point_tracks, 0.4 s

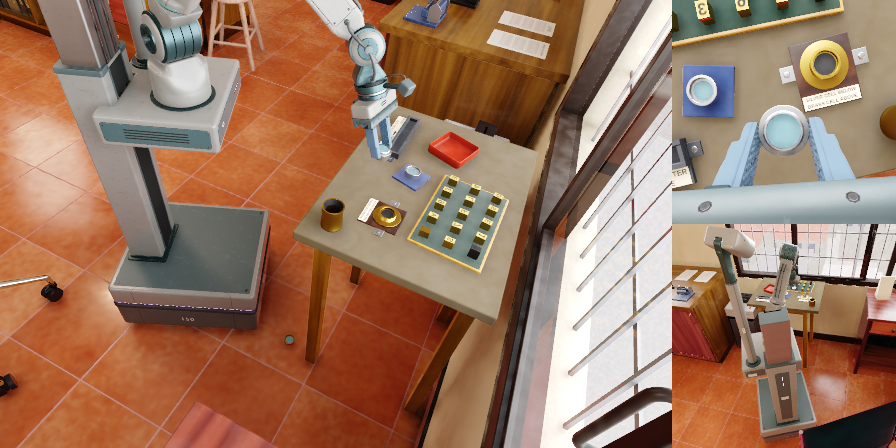R 101 -171 965, 20 80 57, -57 57 -59, 39. Base. Camera 1516, 9 -67 -73
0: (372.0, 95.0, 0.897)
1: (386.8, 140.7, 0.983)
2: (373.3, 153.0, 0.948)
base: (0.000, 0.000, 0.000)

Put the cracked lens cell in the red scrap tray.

0: (407.1, 86.9, 0.942)
1: (415.6, 132.7, 1.022)
2: (413.2, 137.2, 1.009)
